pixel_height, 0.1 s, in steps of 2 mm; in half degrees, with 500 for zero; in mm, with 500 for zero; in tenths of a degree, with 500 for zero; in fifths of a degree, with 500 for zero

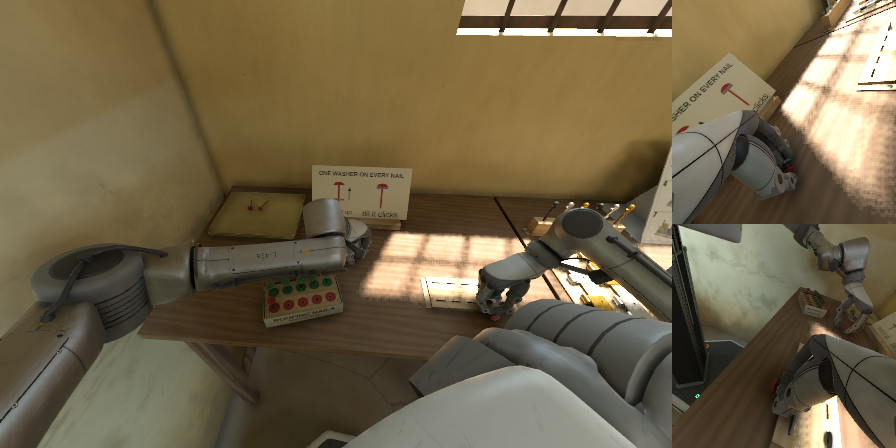R 356 540 282, -2 95 -30, -100 0 8, 0, tips 19 45 122, 20 57 123, 7 48 70, -11 46 61. L 54 540 444, 0 100 0, -60 0 -80, 18, tips 15 -32 134, 26 -68 135, 7 -65 136, -11 -44 71. Base. Head -34 43. Camera 1387, 0 68 73, 100 0 0

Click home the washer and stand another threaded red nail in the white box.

R492310425500500500501t499505497i500497499m500500500r500500500 L355256423500500500492t501496500i500505500m500506499r500500500 B500500500
